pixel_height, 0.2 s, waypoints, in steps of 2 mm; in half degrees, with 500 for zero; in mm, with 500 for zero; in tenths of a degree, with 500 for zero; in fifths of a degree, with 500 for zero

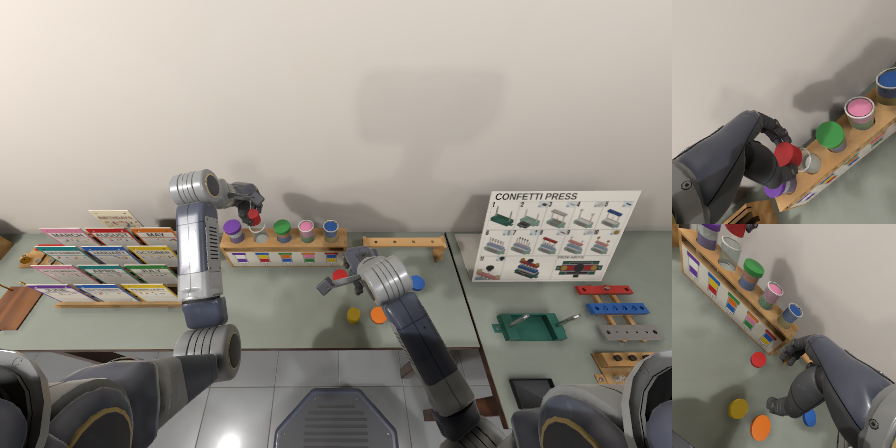R 47 616 306, 0 100 0, -21 0 98, 61, tips 15 9 124, 24 85 125, 6 84 125, -10 40 66, -22 39 60. L -229 558 465, 0 100 0, -17 0 -99, 31, tips 15 -22 124, 24 -68 125, 6 -69 126, -10 -42 57, -22 -41 51. Base. Head 0 52. Camera 1588, 0 79 61, 100 0 0

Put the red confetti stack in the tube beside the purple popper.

R353276486500500500501t500499500i500500500m500500500r500500500l501500499 L252214515500500500485t501485497i499507499m500508498r500500500l501501501 B500500500 E500500
